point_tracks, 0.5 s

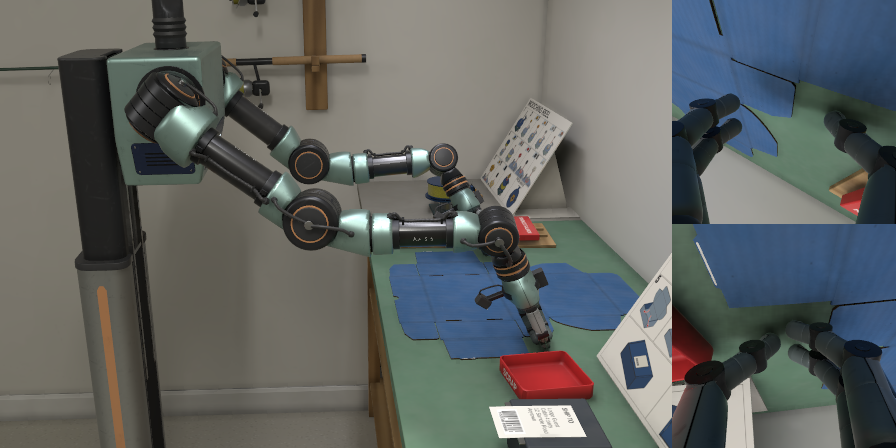R 376 207 1403, 43 83 35, -2 -38 92, 5, tips 0 -12 145, 12 10 145, -12 11 147. L 357 56 1809, 44 89 -13, 0 15 99, 70, tips 0 43 145, 12 -44 147, -12 -44 147. Base. Camera 664, -2 -95 -31
0: (518.8, 283.7, 1.360)
1: (543.5, 340.2, 1.391)
2: (539.8, 333.2, 1.414)
3: (0.000, -0.012, 0.145)
4: (0.012, 0.010, 0.145)
5: (-0.012, 0.011, 0.147)
10: (463.6, 201.5, 1.825)
11: (483.6, 249.0, 1.853)
12: (491.2, 244.5, 1.764)
13: (0.000, 0.043, 0.145)
14: (0.012, -0.044, 0.147)
15: (-0.012, -0.044, 0.147)
base: (0.000, 0.000, 0.000)

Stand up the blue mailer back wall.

0: (515.5, 286.3, 1.361)
1: (540.0, 343.1, 1.391)
2: (536.2, 335.7, 1.415)
3: (0.000, -0.012, 0.146)
4: (0.012, 0.012, 0.148)
10: (460.5, 203.3, 1.825)
11: (479.8, 251.2, 1.856)
12: (487.9, 246.2, 1.762)
13: (0.000, 0.049, 0.146)
14: (0.012, -0.045, 0.147)
15: (-0.012, -0.045, 0.147)
